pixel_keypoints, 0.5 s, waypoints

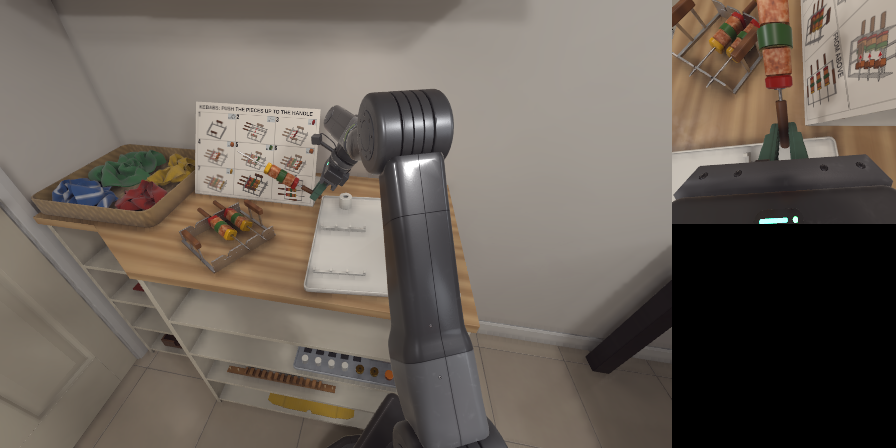R -62 -89 861, -56 61 56, 10 -62 77, 13. Base. Head 40 39. Camera 673, 0 -78 -63

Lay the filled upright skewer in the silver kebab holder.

R505424489467451468469446457 B500500500 E500500
